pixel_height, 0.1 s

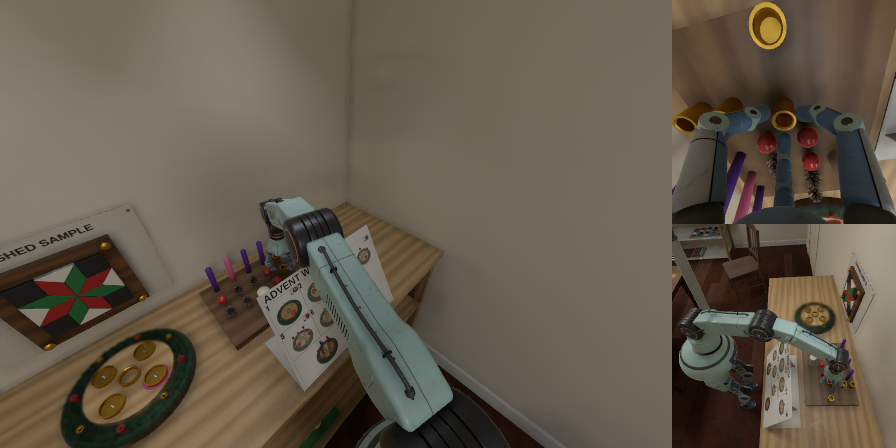R -201 709 682, -1 100 0, 5 0 -100, 34, tips 0 -26 145, 21 12 145, -21 12 145. Base. Camera 782, 0 60 80, 100 0 0

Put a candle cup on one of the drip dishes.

R282266068500500500495t500501500i500500500m501500500 B500500500
